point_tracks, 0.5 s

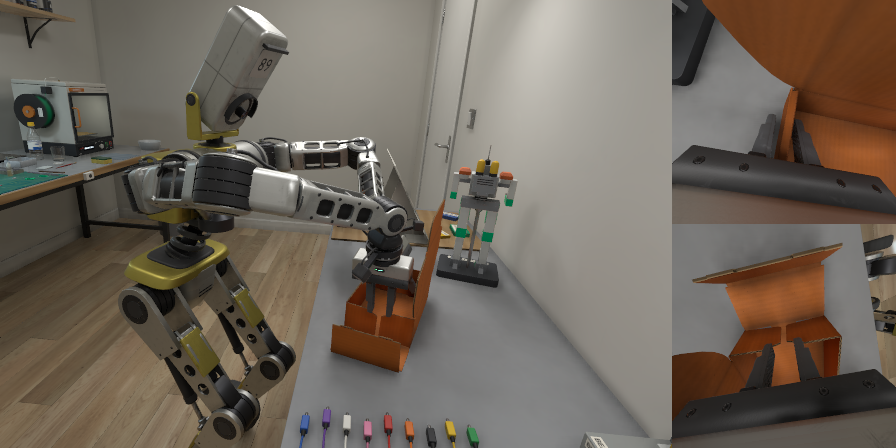R 91 172 787, 0 89 45, -94 -16 31, 28. L 202 156 979, 51 85 9, -37 32 -87, 24. Base. Camera 488, 6 -94 -33
0: (382.4, 256.8, 0.733)
1: (390.7, 309.2, 0.779)
2: (367.9, 304.0, 0.794)
10: (390.3, 244.3, 0.968)
11: (412.0, 288.0, 0.960)
12: (415.4, 280.2, 0.998)
base: (0.000, 0.000, 0.000)

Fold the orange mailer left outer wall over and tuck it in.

0: (382.2, 261.9, 0.735)
1: (390.2, 314.2, 0.781)
2: (366.8, 308.5, 0.796)
10: (389.4, 249.9, 0.966)
11: (412.3, 291.6, 0.972)
12: (415.7, 282.1, 1.006)
